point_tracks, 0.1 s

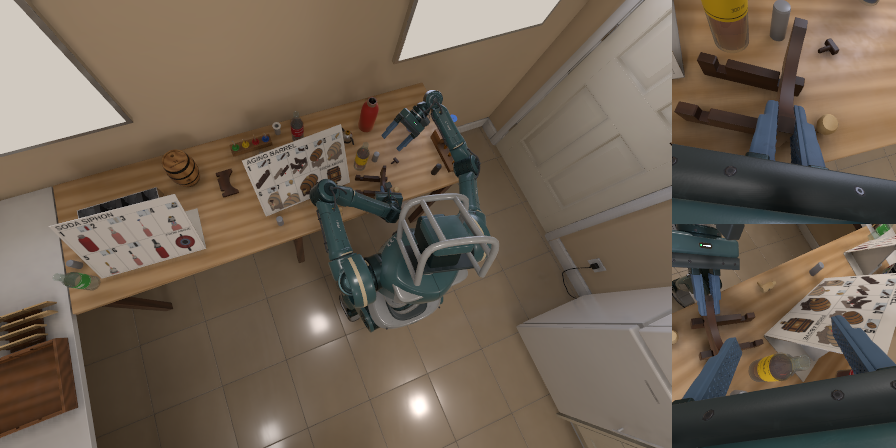R 224 -325 1263, -66 66 36, -69 -34 -64, 91. L 215 -155 1415, -3 -55 84, 100 4 6, 14. Base. Camera 1380, 7 -29 -95
0: (414.2, 116.8, 1.220)
1: (399.5, 147.5, 1.298)
2: (383.2, 133.3, 1.228)
10: (388.1, 201.3, 1.314)
11: (387.3, 188.2, 1.416)
12: (379.8, 187.8, 1.414)
base: (0.000, 0.000, 0.000)

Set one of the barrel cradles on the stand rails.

10: (387.7, 202.0, 1.322)
11: (385.4, 188.8, 1.423)
12: (381.0, 188.6, 1.421)
